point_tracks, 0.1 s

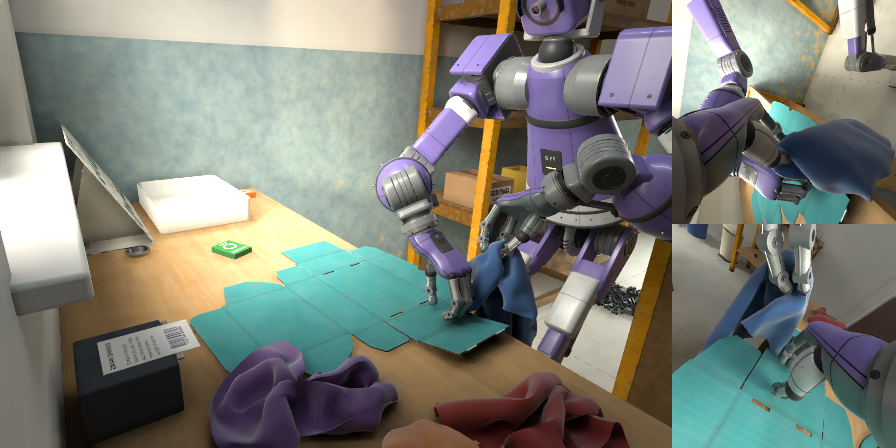R 198 146 780, -2 94 35, 63 28 -72, 33, tips 15 23 124, 21 70 125, 4 71 125, -13 72 122. L 286 52 760, -50 85 16, 23 31 -92, 0, tips 11 -34 125, 21 -47 125, 8 -49 126, -13 -47 122. Base. Camera 1155, 2 -94 -33
0: (451.3, 242.1, 0.739)
1: (432.0, 296.9, 0.799)
2: (455.5, 309.0, 0.761)
3: (0.015, 0.023, 0.124)
4: (0.021, 0.070, 0.125)
5: (0.004, 0.071, 0.125)
6: (-0.013, 0.072, 0.122)
10: (534.4, 194.1, 0.741)
11: (499.0, 254.5, 0.751)
12: (492.5, 250.3, 0.770)
13: (0.011, -0.034, 0.125)
14: (0.021, -0.047, 0.125)
15: (0.008, -0.049, 0.126)
16: (-0.013, -0.047, 0.122)
base: (0.000, 0.000, 0.000)

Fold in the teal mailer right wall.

0: (460.5, 240.7, 0.715)
1: (440.3, 297.5, 0.775)
2: (464.5, 310.0, 0.737)
3: (0.015, 0.023, 0.125)
10: (543.0, 203.9, 0.739)
11: (507.4, 264.3, 0.748)
12: (500.7, 260.0, 0.767)
13: (0.019, -0.071, 0.108)
14: (0.019, -0.031, 0.117)
15: (0.005, -0.038, 0.120)
